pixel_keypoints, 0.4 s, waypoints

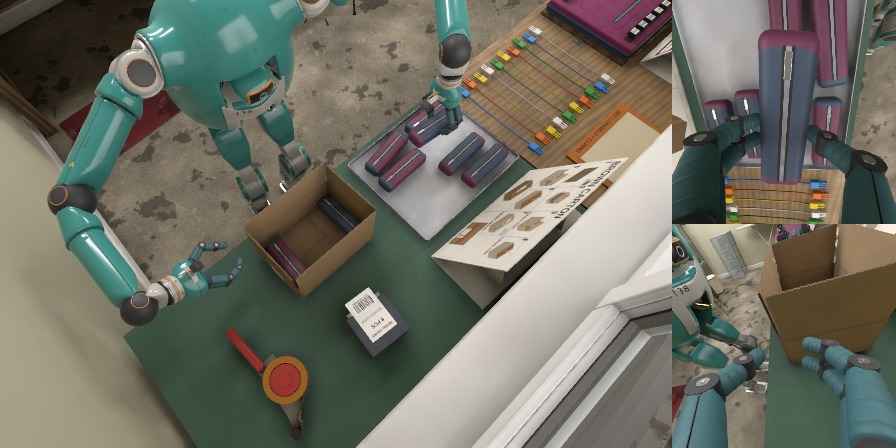R -261 77 992, 60 -41 69, 65 75 -12, 40, tips 0 -29 145, 12 28 147, -12 28 146. L 286 -286 1134, 6 45 89, -59 -71 40, 46, tips 0 32 145, 12 -31 146, -12 -31 146. Base. Camera 1096, -2 -38 -93

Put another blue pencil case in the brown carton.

R351582500384530500401561499t500500500i500500499m500501500 L576308414567355417578374415t500475492i500519495m500519495 B500500500
